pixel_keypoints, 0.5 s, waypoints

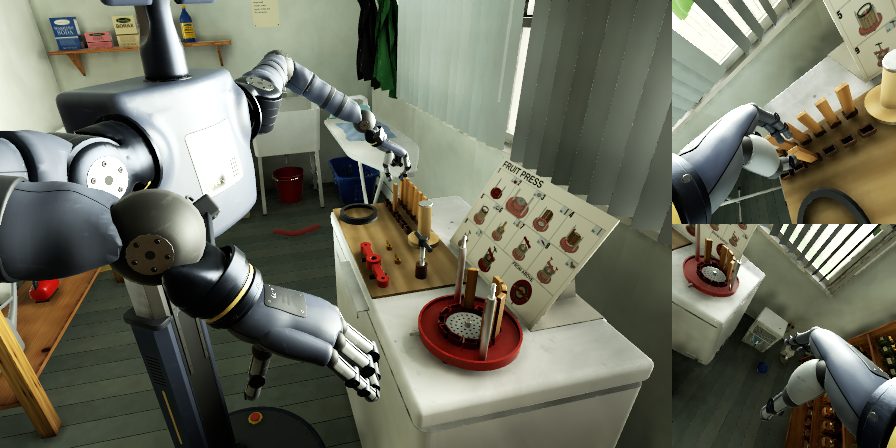R -28 164 426, 4 89 46, 99 -11 12, 96, tips 15 -12 123, 21 106 124, 4 106 125, -13 107 122, -28 104 102. L 205 -161 1387, 5 89 45, -98 13 -14, 24, tips 15 -27 125, 24 -66 126, 6 -66 125, -10 -40 66, -22 -39 59. Base. Camera 667, -5 -89 -46

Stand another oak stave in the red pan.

R463594499 L559381505550433505566430506t500500500i500500500m500500500r500500500l500500500 B500500500
